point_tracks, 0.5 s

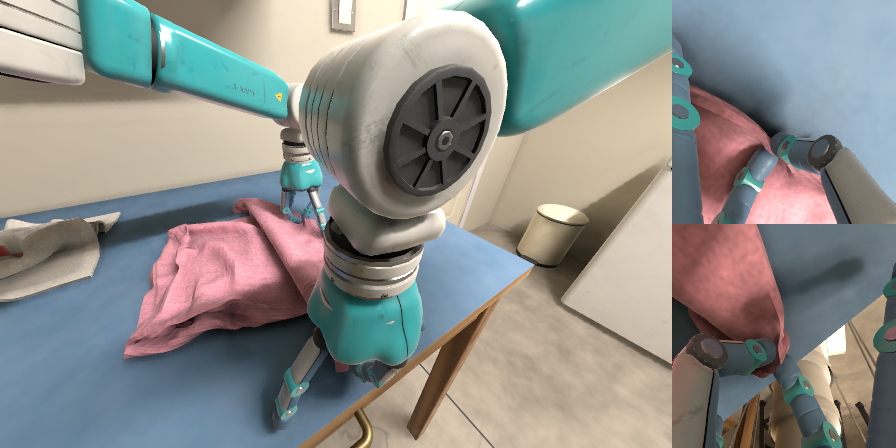R 22 135 216, 0 85 53, 52 45 -73, 0, tips 0 -15 121, 83 0 119, 0 -2 122, -76 0 122. L -67 -15 487, 1 85 52, 81 -31 50, 0, tips 0 -2 121, 81 0 120, 0 -15 121, -77 0 121. Base. Head 3 32. Camera 254, 0 -85 -52
0: (367.1, 272.3, 0.152)
1: (351.5, 354.5, 0.223)
2: (363.7, 373.4, 0.208)
3: (0.000, -0.015, 0.121)
4: (0.083, 0.000, 0.119)
5: (0.000, -0.002, 0.122)
6: (-0.076, 0.000, 0.122)
10: (299.0, 161.2, 0.424)
11: (308.1, 214.9, 0.492)
12: (300.0, 217.6, 0.482)
13: (0.000, -0.002, 0.121)
14: (0.081, 0.000, 0.120)
15: (0.000, -0.015, 0.121)
16: (-0.077, 0.000, 0.121)
base: (0.000, 0.000, 0.000)
head: (0.050, 0.551)

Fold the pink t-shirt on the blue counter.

0: (375.0, 260.5, 0.153)
1: (356.9, 346.2, 0.224)
2: (369.5, 364.4, 0.209)
3: (0.000, 0.007, 0.106)
4: (0.085, 0.000, 0.117)
5: (0.000, -0.032, 0.090)
10: (299.1, 152.4, 0.414)
11: (312.3, 206.2, 0.488)
12: (304.4, 209.6, 0.478)
13: (0.000, -0.024, 0.102)
14: (0.085, 0.000, 0.117)
15: (0.000, 0.017, 0.097)
16: (-0.075, 0.000, 0.122)
head: (0.048, 0.551)
